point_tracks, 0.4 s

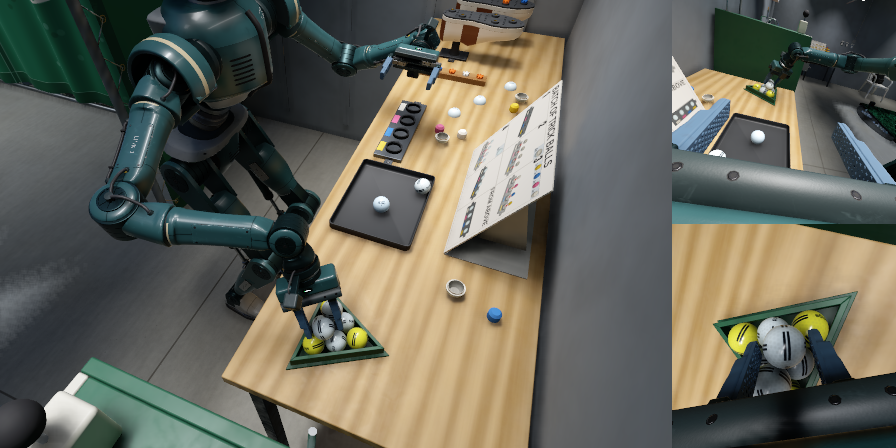R -24 198 803, 27 86 44, -96 28 4, 51. L 177 -367 1057, -38 74 -56, -93 -30 23, 110. Base. Camera 794, 0 -67 -75
0: (303.8, 276.0, 0.750)
1: (340.4, 320.9, 0.801)
2: (304.9, 330.9, 0.804)
10: (417.6, 53.8, 1.124)
11: (380.6, 72.3, 1.072)
12: (430.2, 83.7, 1.042)
base: (0.000, 0.000, 0.000)

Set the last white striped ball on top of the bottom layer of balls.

0: (300.4, 261.3, 0.740)
1: (337.7, 307.7, 0.791)
2: (301.8, 317.9, 0.794)
10: (417.6, 53.7, 1.124)
11: (380.6, 72.2, 1.071)
12: (430.1, 83.5, 1.042)
